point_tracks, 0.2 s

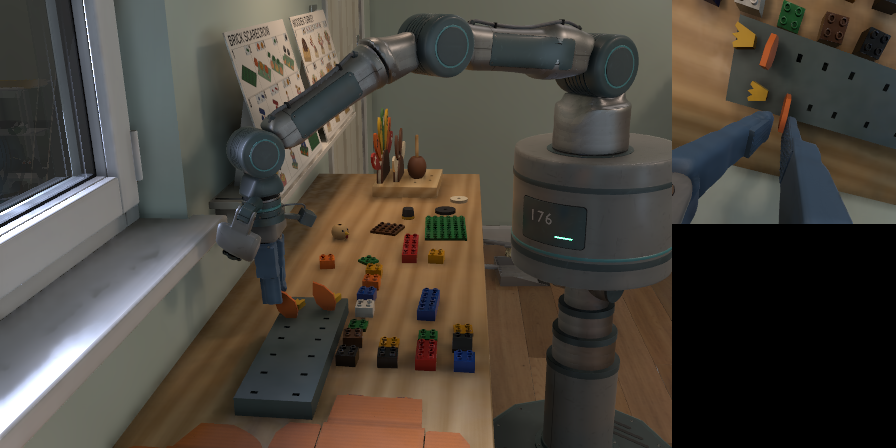R -107 121 1243, 8 95 31, -16 32 -93, 15. Base. Camera 569, -4 -95 -31
0: (263.7, 227.3, 1.206)
1: (274.2, 290.3, 1.260)
2: (269.3, 298.8, 1.227)
base: (0.000, 0.000, 0.000)

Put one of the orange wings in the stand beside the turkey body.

0: (264.9, 230.6, 1.211)
1: (275.3, 293.2, 1.264)
2: (270.4, 301.8, 1.231)
